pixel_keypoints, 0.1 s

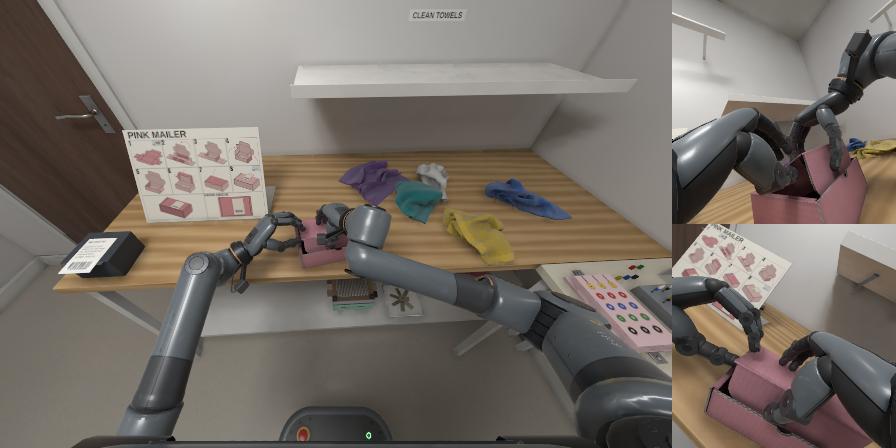R -29 22 627, -26 55 80, -27 -83 48, 62, tips 17 7 124, 27 84 125, 6 87 124, -16 86 121. L -100 22 602, 79 4 61, -20 96 21, 18, tips 17 -25 123, 25 -59 123, 6 -60 124, -14 -60 120. Base. Head 0 46. Camera 563, 0 -70 -72

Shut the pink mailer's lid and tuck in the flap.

R500472506491527510486496500t500506500i500499500m500496500r500499500 L403511482449524485452500482t500499500i501496501m500496500r499497500 B500500500 E499500
